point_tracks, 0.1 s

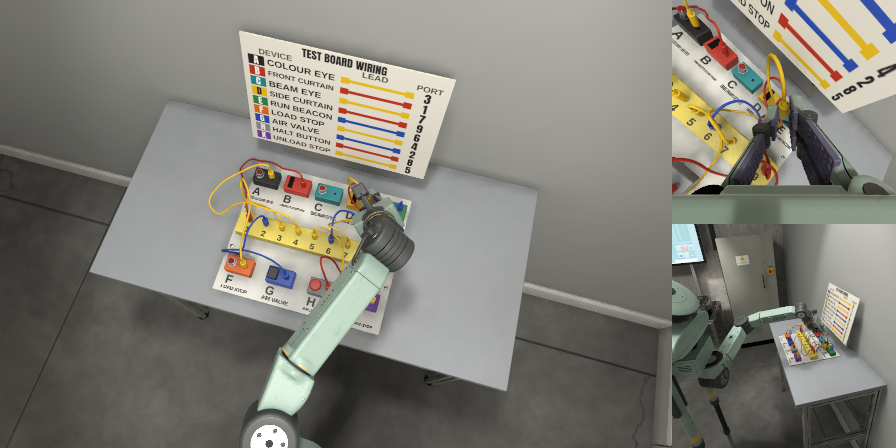R 74 -45 1078, -5 -33 94, 87 -48 -12, 13. Base. Camera 2020, -1 -34 -94
0: (376.8, 220.2, 0.965)
1: (362.9, 205.5, 1.080)
2: (376.3, 198.1, 1.076)
base: (0.000, 0.000, 0.000)

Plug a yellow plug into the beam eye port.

0: (361.9, 209.9, 0.996)
1: (342.2, 188.9, 1.100)
2: (353.6, 184.1, 1.101)
